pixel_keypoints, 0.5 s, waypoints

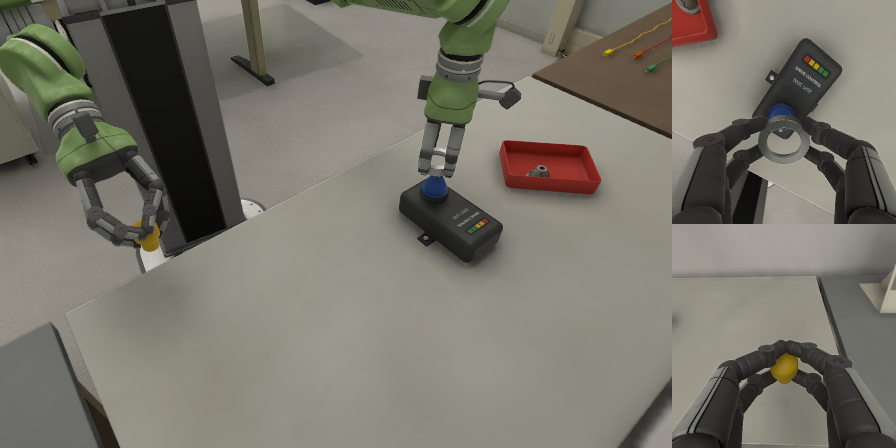R -246 9 565, 52 85 0, -76 47 -44, 0, tips 20 -2 144, 18 7 146, -18 14 146, -18 -14 146. L 168 -106 712, 0 69 72, -31 69 -66, 33, tips 19 24 145, 18 -25 145, -18 -30 146, -18 30 146. Base. Camera 1354, -1 -69 -72

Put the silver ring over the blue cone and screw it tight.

R261390500t499518489i500466478m500467482r500535480 L615323534601428538603407523t499474489i500538482m500544479r500455478 B500500500
